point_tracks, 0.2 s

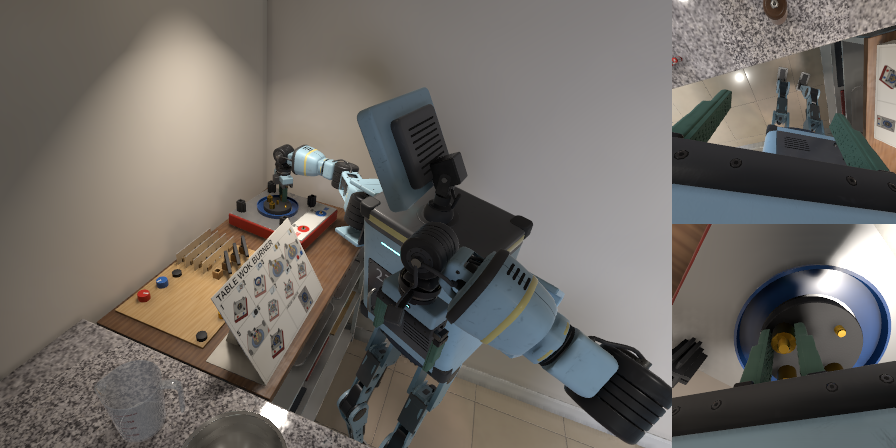R -238 -119 1695, -10 83 54, 45 52 -72, 24. L 122 213 689, -10 83 54, -65 -47 60, 110. Base. Camera 1825, 10 -84 -54
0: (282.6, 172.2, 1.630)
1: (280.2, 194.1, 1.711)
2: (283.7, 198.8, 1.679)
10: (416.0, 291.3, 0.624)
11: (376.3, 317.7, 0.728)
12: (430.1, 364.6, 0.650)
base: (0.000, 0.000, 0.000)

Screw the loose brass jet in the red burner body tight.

0: (282.9, 172.2, 1.630)
1: (282.7, 194.4, 1.711)
2: (281.5, 198.3, 1.680)
10: (416.1, 291.7, 0.624)
11: (376.4, 318.0, 0.728)
12: (430.2, 364.9, 0.650)
